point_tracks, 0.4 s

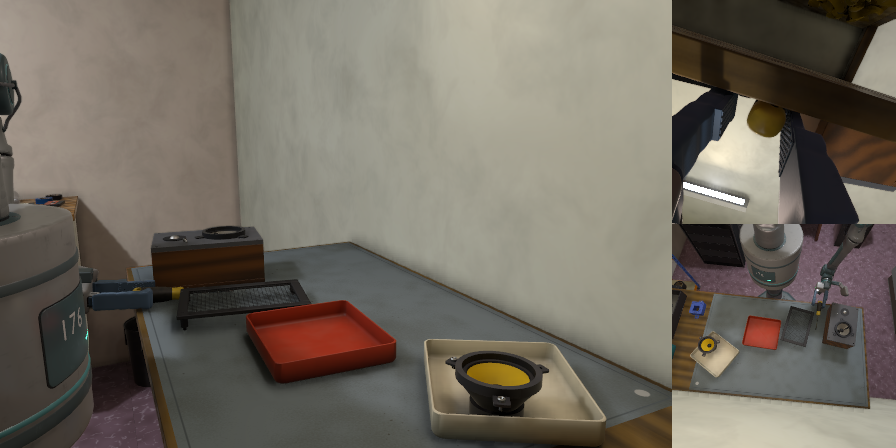R -365 128 1033, 95 -2 32, -32 -18 93, 48. Base. Camera 1140, -2 -98 -19
0: (80.2, 292.4, 0.994)
1: (147.7, 293.9, 1.001)
2: (148.1, 283.7, 1.064)
base: (0.000, 0.000, 0.000)

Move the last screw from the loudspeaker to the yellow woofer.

0: (78.8, 284.0, 0.993)
1: (146.4, 285.6, 1.000)
2: (146.9, 275.9, 1.063)
